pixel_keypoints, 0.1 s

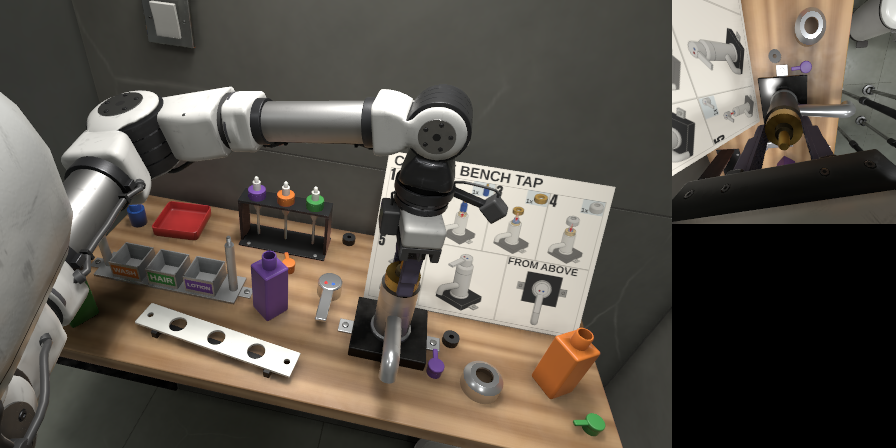R 93 67 599, -8 78 62, -2 62 -78, 46. Base. Camera 557, 8 -78 -62

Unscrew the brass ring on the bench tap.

R583466499565561475567583525
